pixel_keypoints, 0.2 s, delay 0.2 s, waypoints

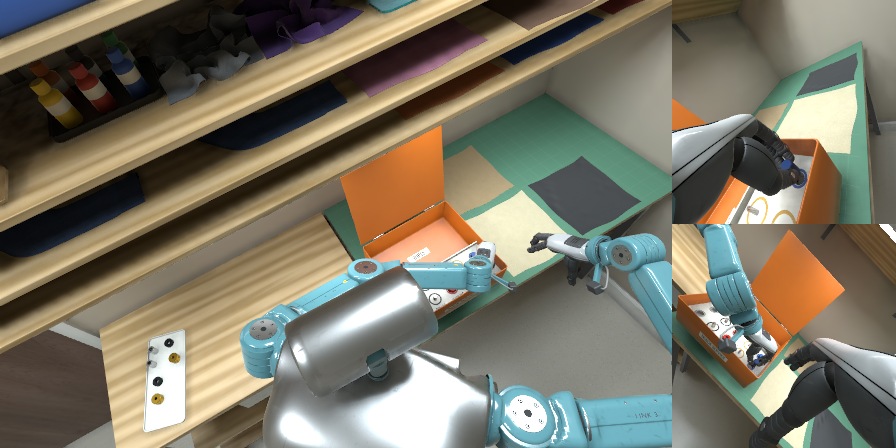R 536 100 938, 16 54 83, -55 -65 53, 96, tips 15 -12 123, 21 106 124, 4 106 125. L 460 121 1144, 33 42 84, -24 90 -36, 9, tips 15 -33 124, 21 -58 125, 4 -57 125. Base. Camera 1178, -16 -54 -83

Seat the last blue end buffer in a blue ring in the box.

R730522500733585500694534500 L648537506648564507649554504t502481494i500512495m500506497 B500500500
